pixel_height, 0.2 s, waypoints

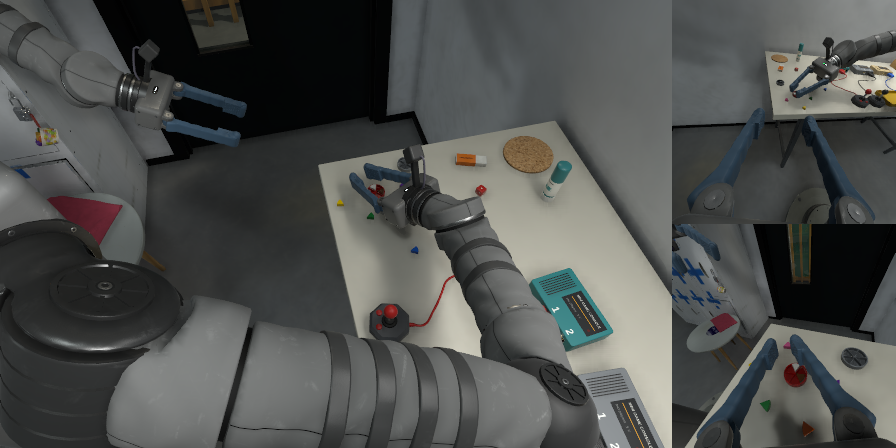R 17 687 554, -56 41 72, 79 0 62, 20. L -220 583 608, 91 41 -3, -4 0 -100, 60. Camera 727, -5 84 54, 100 5 0

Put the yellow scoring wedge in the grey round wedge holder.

R358178044494477495500 L233122144
